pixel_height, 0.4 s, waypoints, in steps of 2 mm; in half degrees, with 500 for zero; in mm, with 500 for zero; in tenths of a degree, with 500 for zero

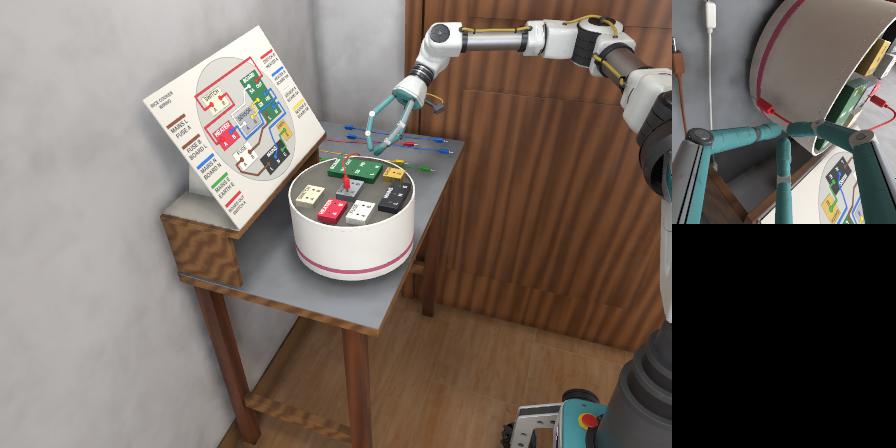R 54 667 1151, -57 58 -59, -41 -82 -40, 7, tips 0 -10 199, 9 5 199, -8 4 199. Base. Camera 1553, -4 61 79, 100 7 0

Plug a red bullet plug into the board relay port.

R367161428527462484522t500490500i509505500m490506500 B500500500
